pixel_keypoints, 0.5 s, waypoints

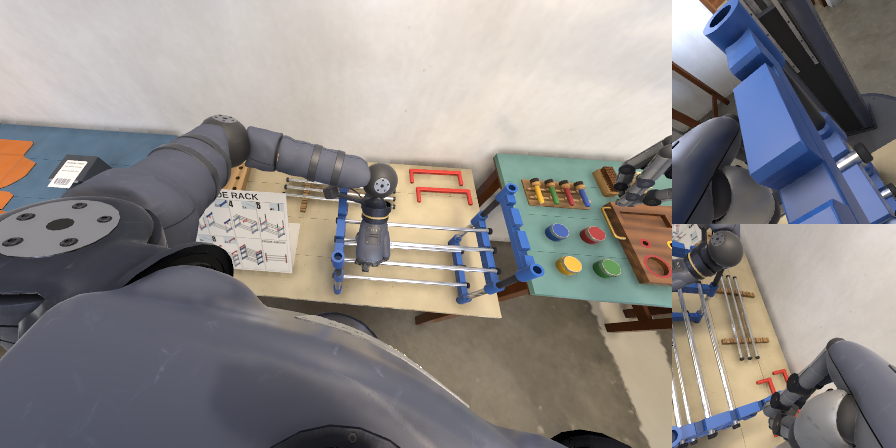R 431 -40 356, 0 45 89, -64 -69 34, 0, tips 14 41 124, 24 47 125, 6 51 124, -10 41 61, -21 40 55. L 67 91 631, 0 46 89, 8 -89 45, 0, tips 15 -41 124, 23 -50 125, 6 -49 123, -10 -41 60, -22 -40 55. Base. Head 25 63. Camera 822, 0 -45 -89

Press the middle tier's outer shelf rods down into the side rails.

R889362503t500503499i501502500m500499500r500500500l501501500 L530525516525545514524556514t507458473i493522488m498518488r500499499l500499499 B500500500
